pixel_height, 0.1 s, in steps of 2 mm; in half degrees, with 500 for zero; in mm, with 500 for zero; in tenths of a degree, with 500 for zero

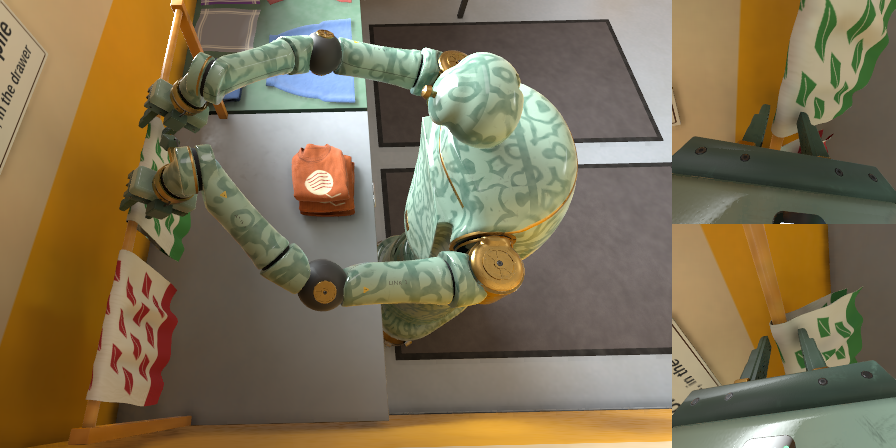R -398 668 535, -77 64 -1, 64 77 0, 39. L -393 668 337, -76 64 -2, 64 77 1, 39. Base. Camera 1896, -1 91 41, 100 1 0

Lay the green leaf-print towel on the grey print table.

R154126614500500500498 L137208614500500500497 B500500500
